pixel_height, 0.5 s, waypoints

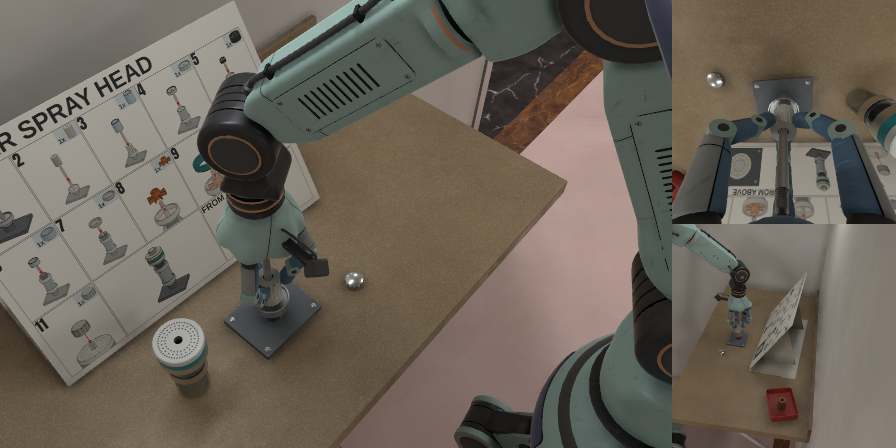R -80 701 462, 0 100 0, -97 0 -25, 23, tips 0 -20 146, 17 10 146, -17 9 146. Base. Camera 790, 0 79 61, 100 0 0

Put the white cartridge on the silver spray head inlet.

R268280083500500500508t500495500i504502500m496502500 B500500500
